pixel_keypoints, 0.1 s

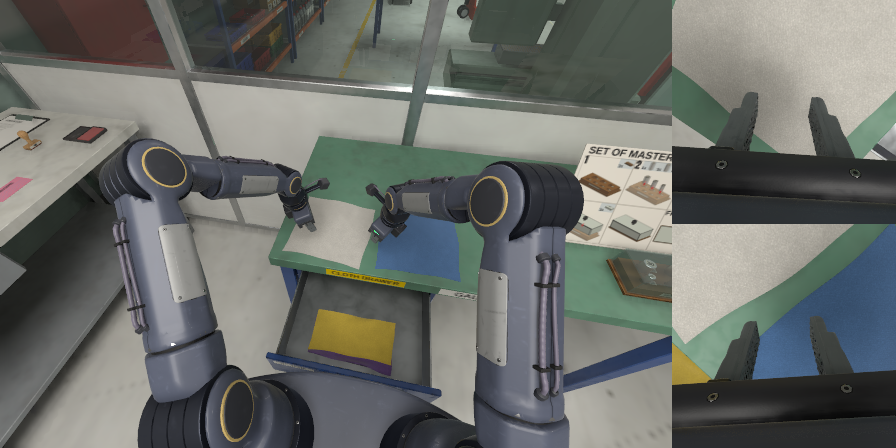R 135 29 846, -9 39 92, 71 -62 34, 44. L -81 -9 878, 21 44 88, 30 82 -48, 44. Base. Head 10 50. Camera 1586, 0 -64 -77

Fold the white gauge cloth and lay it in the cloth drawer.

R548481512534521504545500509 L461460511474504506471479508 B500500500
